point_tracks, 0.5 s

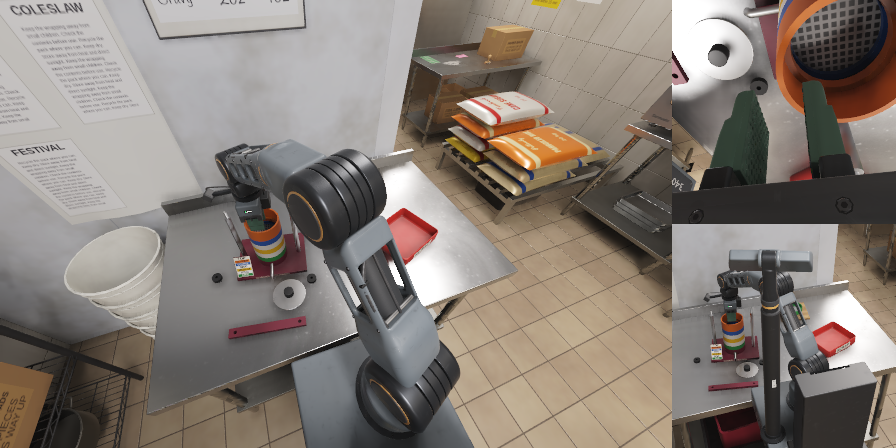R -217 -7 685, 0 67 75, -16 -74 66, 26. Base. Head -18 48. Camera 747, 0 -66 -75
0: (244.9, 186.7, 0.596)
1: (256.1, 226.6, 0.670)
2: (256.8, 214.5, 0.700)
base: (0.000, 0.000, 0.000)
head: (-0.317, 0.843)

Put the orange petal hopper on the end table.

0: (246.7, 192.6, 0.609)
1: (257.4, 231.0, 0.684)
2: (258.2, 218.9, 0.714)
